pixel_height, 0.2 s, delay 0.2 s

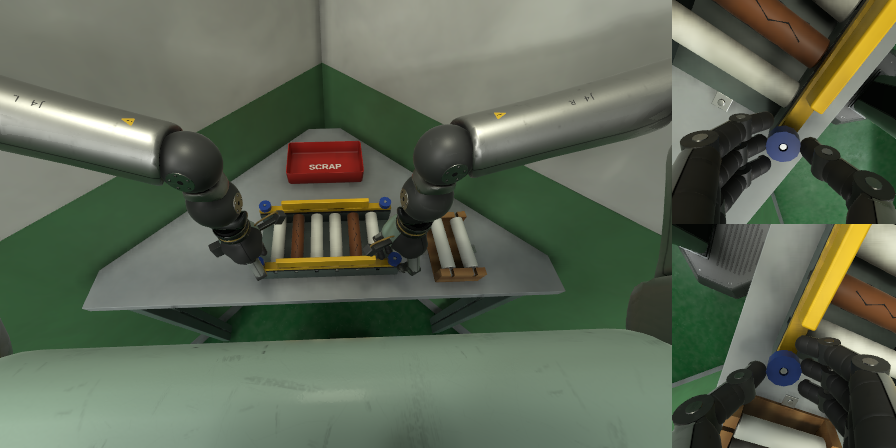R 137 548 239, -1 100 0, -50 -1 87, 30, tips 0 -25 145, 23 19 146, 0 22 147, -23 19 146. L -181 547 227, 0 100 0, 51 0 -86, 28, tips 0 23 145, 23 -18 147, 0 -22 147, -23 -18 147. Base. Head -2 59. Camera 640, 0 86 51, 100 0 0

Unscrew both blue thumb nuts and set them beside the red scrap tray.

R395257092501426500479t500528489i500488497m500486496r500488497 L257261092500429500482t500469485i500515494m500520492r500515494 B500500500 E500500
